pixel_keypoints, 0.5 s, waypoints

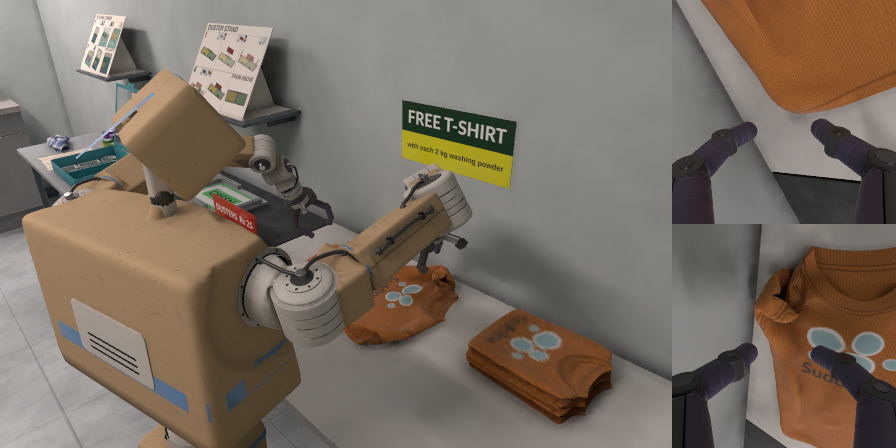R 241 87 1317, 15 56 82, -54 74 -40, 45, tips 0 -31 146, 0 31 147. L -47 10 1504, 45 64 62, -82 58 0, 46, tips 0 31 146, 0 -31 147. Base. Camera 1579, -5 -90 -44

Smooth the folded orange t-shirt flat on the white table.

R595503468600534469586566460t500499499i500500500 L453451480458501489481496471t500500500i500500500 B500500500
